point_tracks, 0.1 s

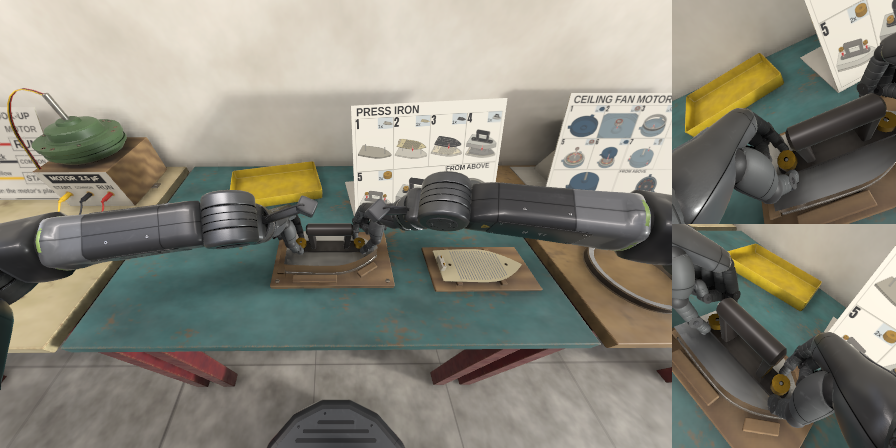R 56 42 519, -27 73 62, -38 -68 63, 14, tips 16 27 124, 16 69 125, 7 44 66, -9 40 59, -21 40 53. L -82 43 518, 28 65 71, 6 72 -69, 12, tips 15 -29 124, 15 -68 125, 7 -44 67, -10 -40 59, -22 -39 54. Base. Head 0 37. Camera 478, 0 -68 -73
0: (380.0, 199.1, 0.444)
1: (362.9, 246.7, 0.508)
2: (356.2, 235.9, 0.529)
3: (0.016, 0.027, 0.124)
4: (0.016, 0.069, 0.125)
5: (0.007, 0.044, 0.066)
6: (-0.009, 0.040, 0.059)
7: (-0.021, 0.040, 0.053)
10: (274.6, 204.7, 0.433)
11: (298.8, 247.6, 0.507)
12: (299.5, 236.6, 0.529)
13: (0.015, -0.029, 0.124)
14: (0.015, -0.068, 0.125)
15: (0.007, -0.044, 0.067)
16: (-0.010, -0.040, 0.059)
17: (-0.022, -0.039, 0.054)
base: (0.000, 0.000, 0.000)
head: (0.000, 0.649)

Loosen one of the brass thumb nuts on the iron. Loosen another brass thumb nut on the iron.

0: (381.8, 203.7, 0.434)
1: (359.3, 246.9, 0.507)
2: (358.7, 235.1, 0.531)
6: (-0.010, 0.040, 0.058)
7: (-0.021, 0.040, 0.054)
10: (276.7, 199.4, 0.442)
11: (296.1, 246.4, 0.507)
12: (302.3, 236.2, 0.528)
13: (0.014, -0.029, 0.124)
14: (0.015, -0.066, 0.125)
17: (-0.021, -0.040, 0.053)
